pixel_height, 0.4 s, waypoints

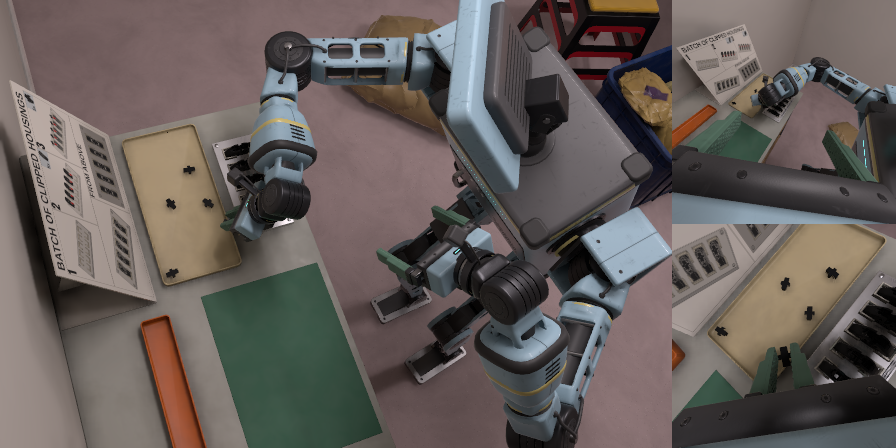R -37 1433 698, -51 84 16, 32 1 95, 18. L 259 1056 507, -54 54 64, 76 -2 65, 110. Base. Camera 1515, 12 89 44, 99 -13 0

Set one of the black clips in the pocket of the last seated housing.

R252205081500448500494 L411234458 B500500500
